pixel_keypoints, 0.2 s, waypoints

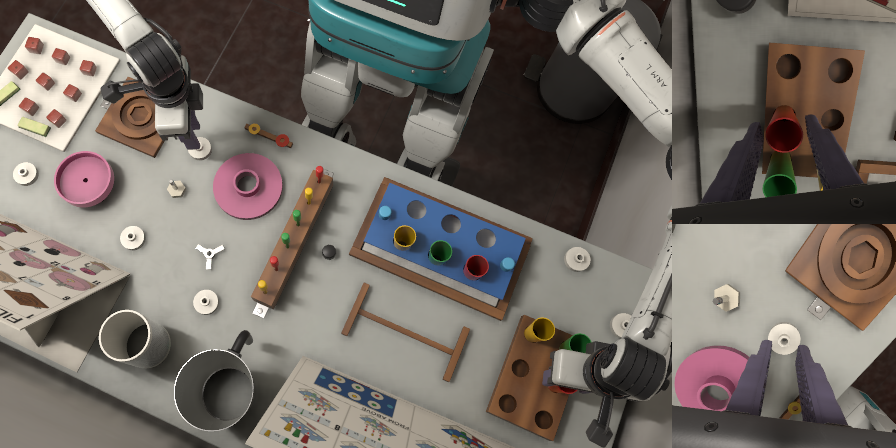R -262 -163 1215, 1 29 96, -6 -95 29, 28. L 374 256 1078, 1 29 96, -98 -18 7, 48. Base. Camera 1185, -1 -29 -96

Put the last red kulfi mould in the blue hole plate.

R341320500356383500356348500 L755726500719731499737736501 B500500500
